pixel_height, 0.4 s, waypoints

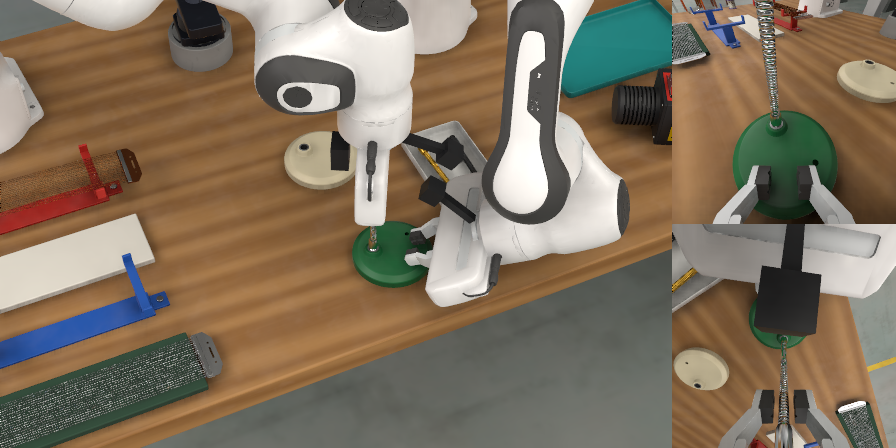R 28 1044 961, 0 100 0, -7 0 -100, 16. L 88 1158 957, -87 47 18, 21 0 98, 22. Camera 1188, -1 76 65, 100 2 0

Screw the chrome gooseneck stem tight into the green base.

R373186144500469500484 L416247026500501500500
